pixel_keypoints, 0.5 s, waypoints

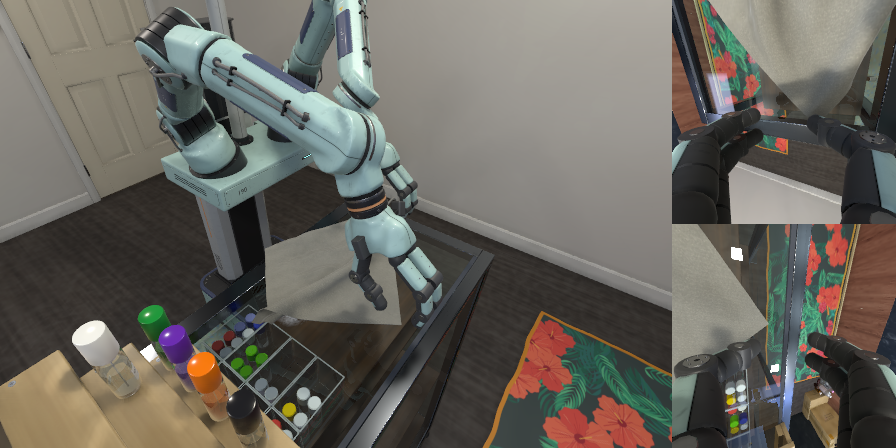R 105 134 577, 32 87 37, 71 3 -70, 60, tips 0 -42 177, 15 40 178, -15 40 178. L 133 -36 855, 32 88 36, -71 -3 70, 59, tips 0 42 176, 15 -40 178, -15 -40 178. Camera 1487, -1 -79 -61

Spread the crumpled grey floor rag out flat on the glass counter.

R560527513558612513602626508t500500500i500500500m500500500 L539412505539479507567479501t500506501i500500500m500500500
